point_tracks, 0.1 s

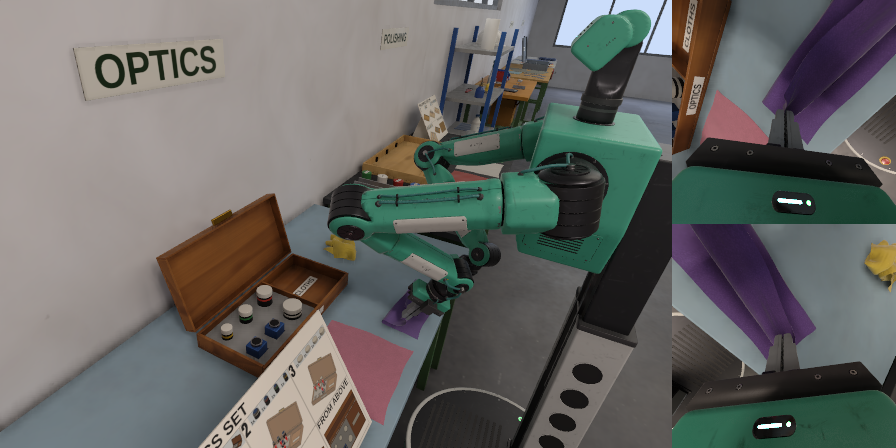R 319 205 1316, -57 55 61, -37 -83 41, 1. L 207 261 1171, -51 61 60, 84 50 21, 2. Base. Camera 829, 6 -87 -48
0: (461.0, 268.1, 1.243)
1: (434.6, 289.0, 1.312)
2: (431.5, 283.1, 1.320)
10: (433.7, 292.2, 1.098)
11: (409.4, 314.9, 1.173)
12: (403.3, 311.5, 1.168)
base: (0.000, 0.000, 0.000)

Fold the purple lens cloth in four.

0: (460.9, 267.9, 1.244)
1: (434.5, 288.6, 1.313)
2: (431.6, 283.1, 1.322)
10: (433.8, 291.8, 1.100)
11: (409.3, 314.5, 1.174)
12: (403.7, 311.4, 1.170)
